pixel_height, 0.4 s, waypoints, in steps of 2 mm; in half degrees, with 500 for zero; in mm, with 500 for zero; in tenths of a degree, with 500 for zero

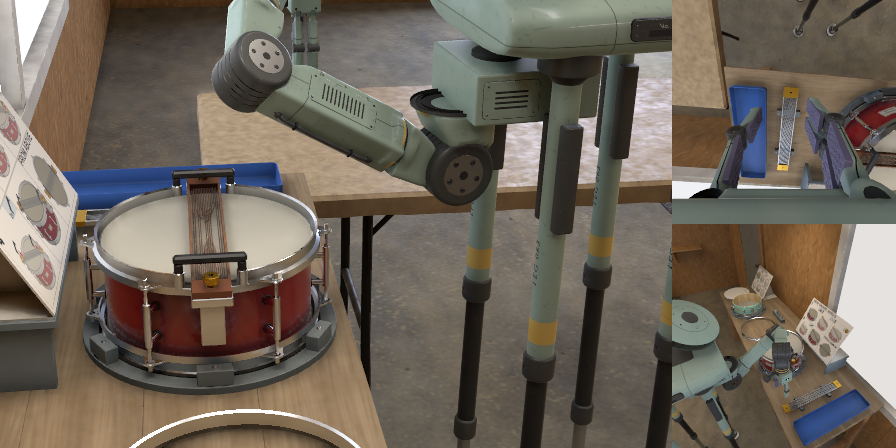R -56 544 1910, 0 100 1, 21 1 -98, 56. Base. Camera 1658, 0 41 91, 100 -1 0

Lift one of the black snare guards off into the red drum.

R253102541499504500470 B500500500
